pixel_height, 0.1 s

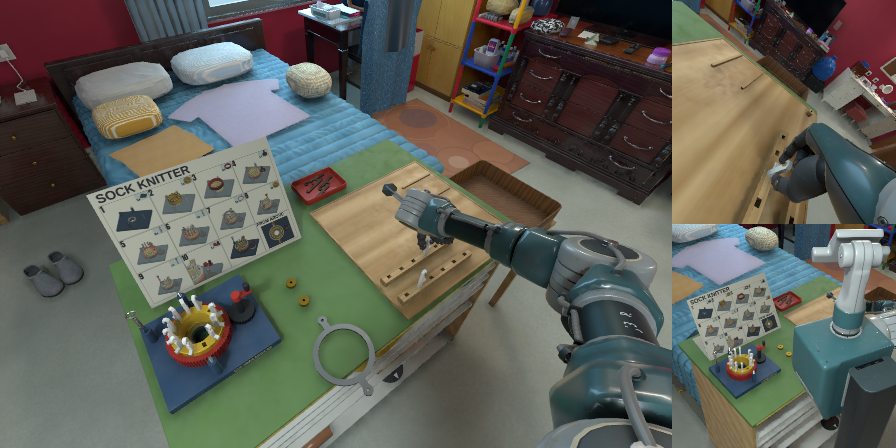R 239 675 556, 0 100 1, 81 0 58, 7, tips 15 31 125, 15 63 126, 6 43 74, -10 40 66, -21 39 59. Base. Head -20 47. Camera 745, 0 73 68, 100 0 0

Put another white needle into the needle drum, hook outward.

R427242070500500500494t500505500i501494500m500500500r500500500l500500500 B500500500
